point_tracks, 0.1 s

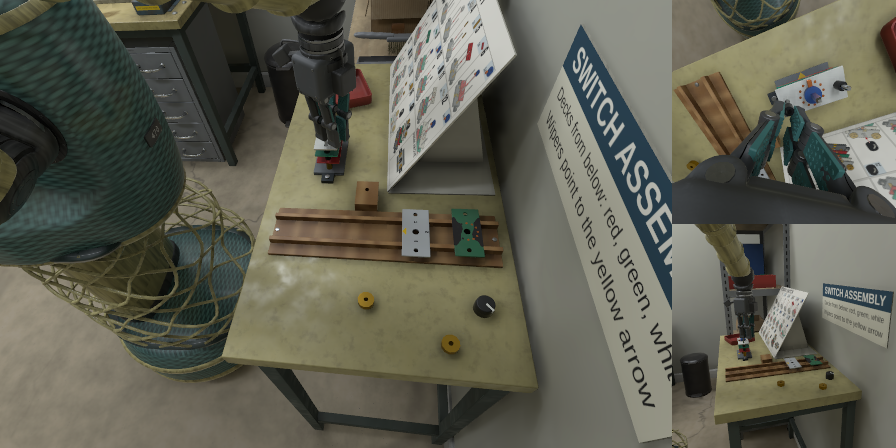R -7 -162 638, 8 60 80, 68 -62 39, 11. Camera 521, -8 -60 -80
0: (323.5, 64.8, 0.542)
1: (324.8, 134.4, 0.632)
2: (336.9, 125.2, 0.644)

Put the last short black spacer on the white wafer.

0: (323.8, 66.7, 0.545)
1: (325.7, 135.2, 0.635)
2: (336.7, 126.8, 0.646)
